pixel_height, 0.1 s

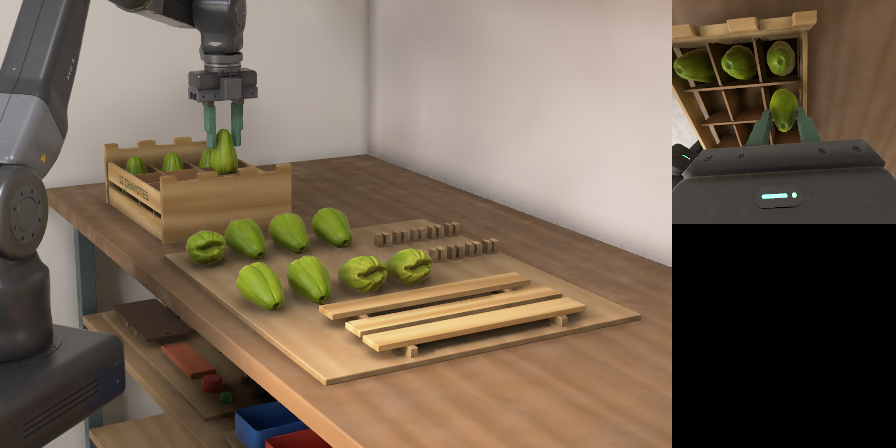R -192 387 1922, 0 100 0, 87 0 49, 36. Camera 505, 0 27 96, 100 -1 0

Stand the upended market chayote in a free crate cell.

R223155091500500500496
